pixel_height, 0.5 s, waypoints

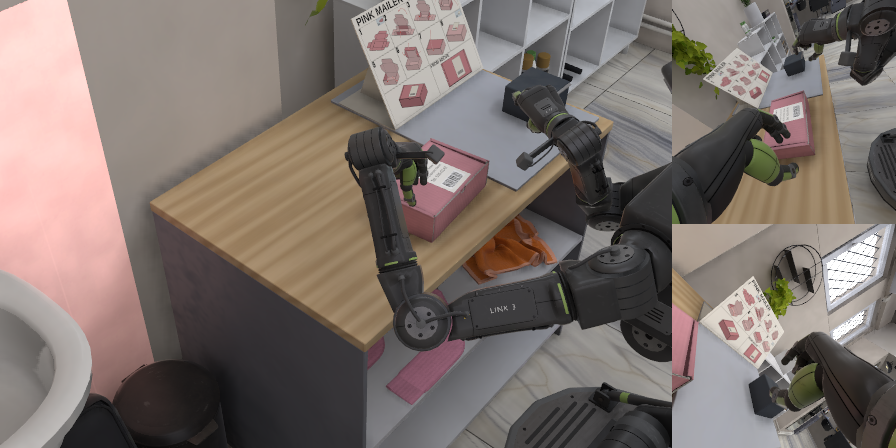R 384 1002 1490, 1 67 75, -46 -66 59, 25, tips 15 19 124, 15 74 125, 7 44 74, -10 41 66, -21 39 59. L 136 1000 1237, 23 97 7, -28 13 -95, 40, tips 15 -19 125, 24 -74 126, 6 -74 126, -10 -41 66, -22 -39 59. Base. Camera 1175, -1 66 75, 100 1 0

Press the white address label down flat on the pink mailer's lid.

done
